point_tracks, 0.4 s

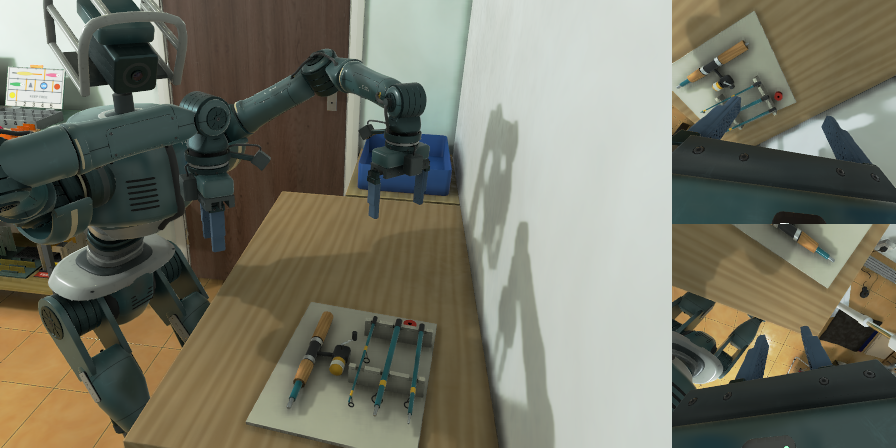R -206 22 883, -4 90 43, 46 39 -79, 45. L 122 -39 1050, -2 89 45, 80 -25 54, 110. Base. Camera 699, 3 -90 -44
0: (207.9, 168.5, 0.832)
1: (207.6, 228.4, 0.909)
2: (218.2, 244.2, 0.857)
10: (400.6, 146.0, 0.997)
11: (419.0, 196.4, 1.085)
12: (371.0, 211.2, 1.015)
base: (0.000, 0.000, 0.000)

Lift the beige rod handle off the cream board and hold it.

0: (241.4, 189.0, 0.851)
1: (248.2, 246.7, 0.927)
2: (239.8, 261.4, 0.879)
10: (414.1, 160.9, 1.018)
11: (410.9, 204.1, 1.128)
12: (396.5, 228.9, 1.017)
